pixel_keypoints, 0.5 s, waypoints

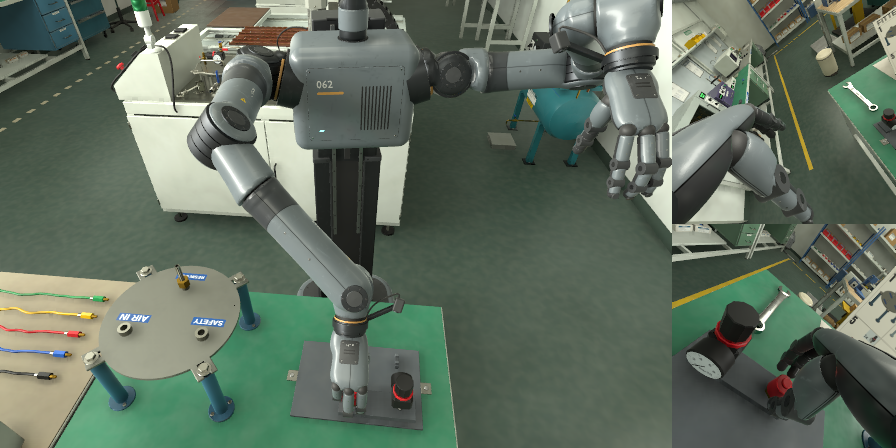R 38 326 764, 1 76 65, -10 65 -75, 37, tips 17 20 123, 26 74 124, 6 74 124, -13 40 67. L 402 -87 601, 1 76 65, -5 -65 76, 96, tips 17 13 122, 29 -106 123, 6 -107 125, -18 -107 121. Base. Camera 802, -1 -76 -65

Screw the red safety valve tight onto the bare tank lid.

R520703503519733499518770507t500504500i500496500m500496500r500500500 L800298500 B500500500
